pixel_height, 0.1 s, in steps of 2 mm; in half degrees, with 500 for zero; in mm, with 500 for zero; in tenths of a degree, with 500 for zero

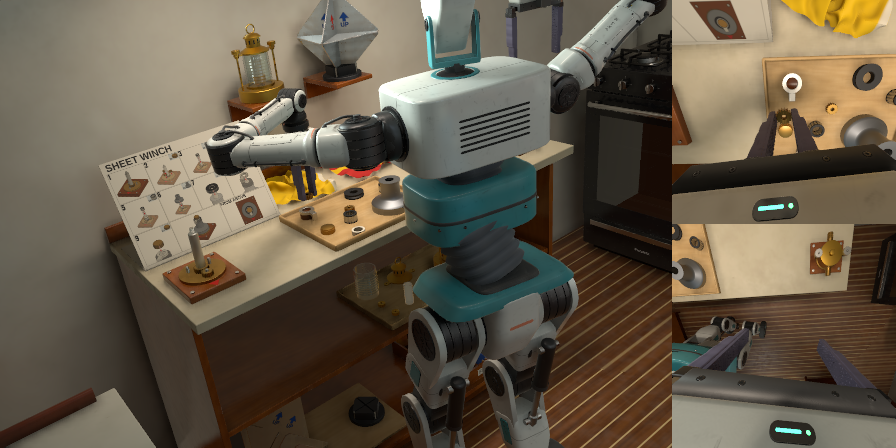R 472 431 1769, 0 100 0, 91 0 41, 128. L -173 696 1644, 0 100 0, 73 0 68, 28. Base. Camera 1648, -6 44 90, 99 13 0

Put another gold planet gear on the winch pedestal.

R534052609 L293195480500519500472 B500500500
